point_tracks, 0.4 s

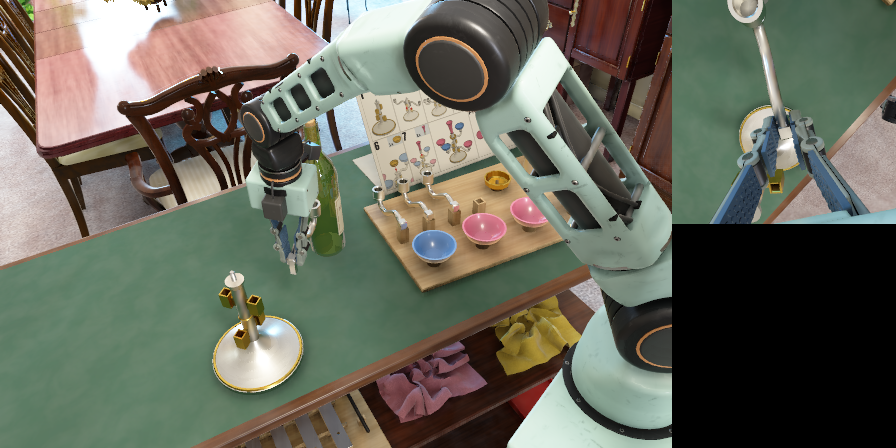R -75 48 920, 4 69 72, 96 17 -21, 16. Base. Camera 819, -10 -76 -65
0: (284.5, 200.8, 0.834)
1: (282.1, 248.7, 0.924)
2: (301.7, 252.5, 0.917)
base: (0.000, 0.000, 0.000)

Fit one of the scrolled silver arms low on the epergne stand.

0: (238.8, 215.6, 0.845)
1: (247.8, 266.0, 0.928)
2: (258.1, 268.4, 0.921)
